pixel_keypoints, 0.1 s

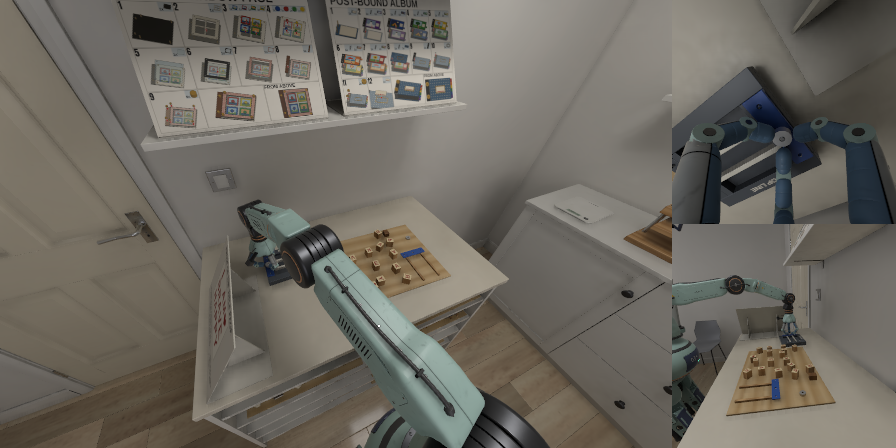R -264 158 873, -1 76 65, -74 -44 50, 23, tips 0 -20 132, 17 10 133, -17 9 133. Base. Camera 722, 0 -76 -65

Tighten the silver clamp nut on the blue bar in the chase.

R425526499438561506426556493t500500500i500500500m501500500 B500500500
